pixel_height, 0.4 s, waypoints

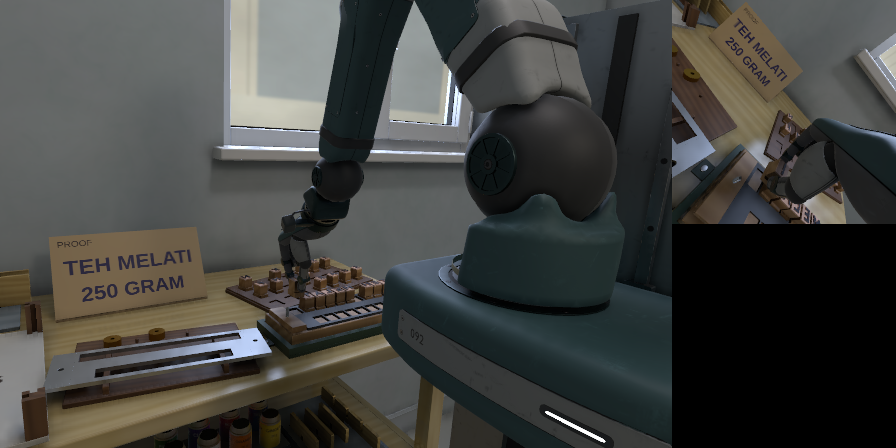R -59 269 770, 6 100 6, -57 -2 82, 8, tips 15 31 124, 15 63 125, 7 44 63. Base. Camera 365, 1 20 98, 100 -5 0

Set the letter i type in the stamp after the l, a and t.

R295296067501500500492t501509497i501491497m500500500 B500500500
